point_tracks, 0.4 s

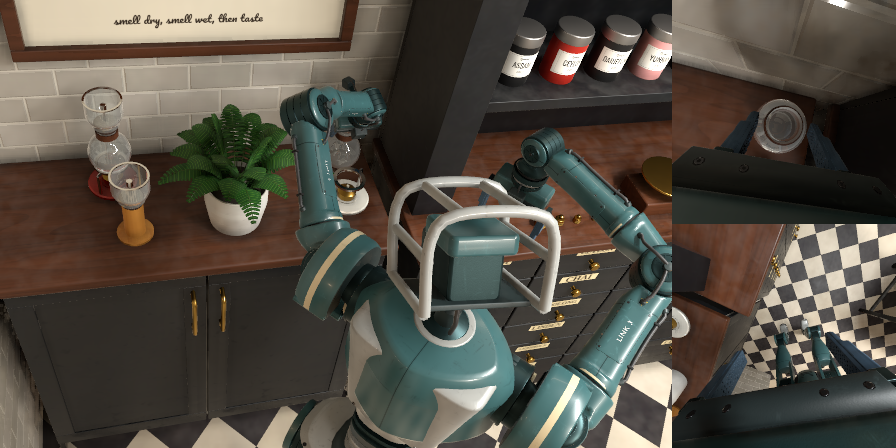R 353 -6 1455, -14 65 75, 80 52 -30, 110. L 27 -240 1816, -26 17 95, 95 -11 28, 68. Base. Camera 1315, 14 -65 -75
0: (525.3, 179.8, 1.365)
1: (478.6, 204.0, 1.474)
2: (533.4, 236.5, 1.435)
10: (358.7, 115.4, 1.701)
11: (361.4, 128.8, 1.828)
12: (329.0, 131.4, 1.803)
base: (0.000, 0.000, 0.000)

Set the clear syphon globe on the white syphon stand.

0: (525.4, 179.8, 1.364)
1: (478.6, 204.0, 1.474)
2: (533.5, 236.6, 1.435)
10: (358.2, 116.7, 1.706)
11: (361.0, 129.9, 1.833)
12: (328.6, 132.6, 1.809)
